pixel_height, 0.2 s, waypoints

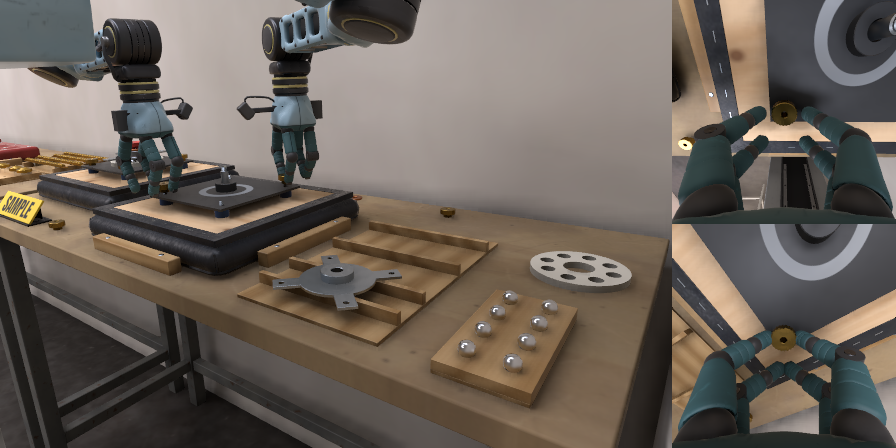R -76 165 835, 0 100 0, -39 0 92, 18, tips 19 -17 130, 19 17 130, -19 6 127, -19 -6 127. L -308 166 785, 0 100 0, 80 0 -60, 36, tips 18 26 131, 19 -26 131, -19 -26 131, -19 26 131. Base. Camera 255, -1 30 95, 100 3 0

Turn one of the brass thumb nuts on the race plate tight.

R295172090500500500485t500509497i500484494m500497498r500503498 L153183089i500500500m500500500r500500499 B500500500
